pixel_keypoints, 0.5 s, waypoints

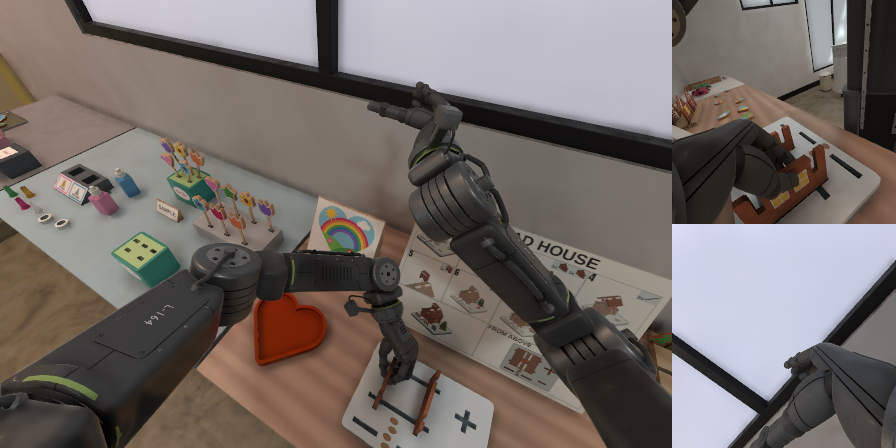R 93 -186 424, -62 -64 45, 78 -45 44, 81, tips 13 -10 103, 18 89 104, 3 90 105, -11 90 102, -24 88 86. L 105 301 571, -23 91 34, -73 -40 56, 3, tips 13 -31 104, 18 -48 105, 4 -45 105, -11 -42 102, -23 -43 92. Base. Camera 700, 0 -69 -72

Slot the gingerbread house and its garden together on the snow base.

R628372500537325500583299500 L569656515547722511554731517t499487495i499506497m500505497r500502499 B500500500
